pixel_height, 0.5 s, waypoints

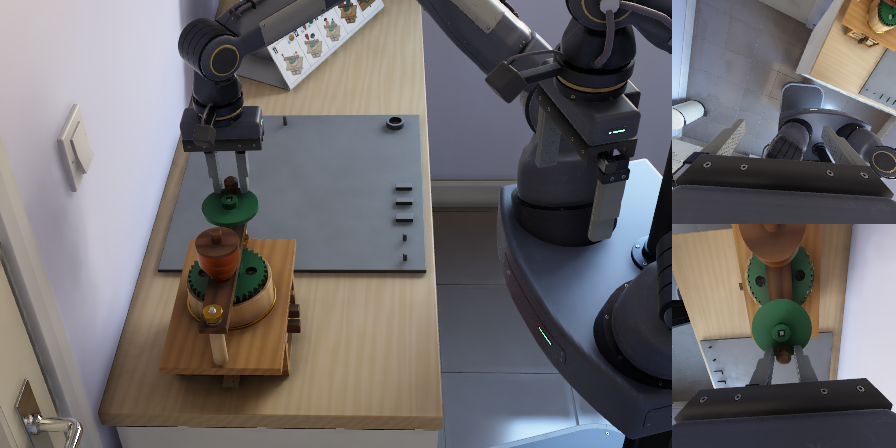R -187 845 1093, 1 100 -1, -100 1 3, 28. L 211 577 720, 0 100 0, -25 0 97, 110. Base. Camera 1070, -2 65 76, 100 4 0

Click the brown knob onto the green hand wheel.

R237153273500500501540 L571189493 B500500500
